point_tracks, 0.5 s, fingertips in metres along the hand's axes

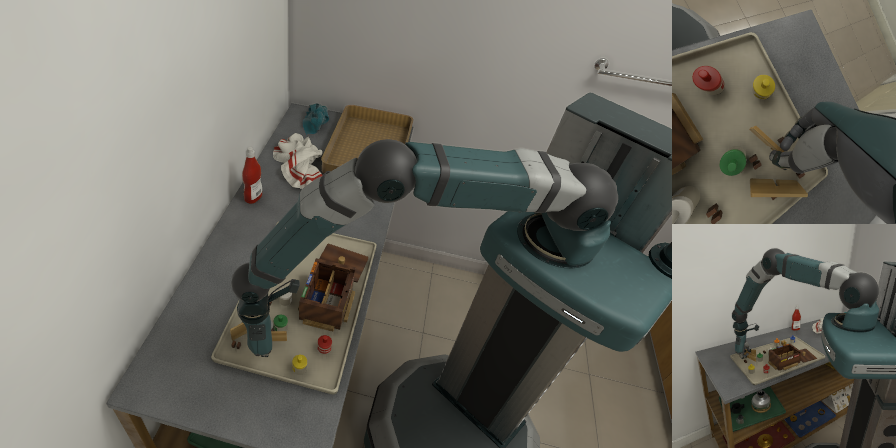R -167 253 1132, -11 14 98, 3 99 -14, 0, tips 19 44 123, 19 56 108, 6 44 72. Base. Camera 1047, 6 -71 -70
0: (260.6, 337.4, 1.014)
1: (262.8, 328.3, 1.134)
2: (262.9, 337.1, 1.131)
3 thumb: (0.019, 0.044, 0.123)
4 index: (0.019, 0.056, 0.108)
5 middle: (0.006, 0.044, 0.072)
base: (0.000, 0.000, 0.000)

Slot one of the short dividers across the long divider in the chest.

0: (272.8, 307.1, 0.986)
1: (274.5, 301.0, 1.106)
2: (274.1, 310.0, 1.103)
3 thumb: (0.023, 0.066, 0.113)
4 index: (0.020, 0.049, 0.106)
5 middle: (0.006, 0.044, 0.071)
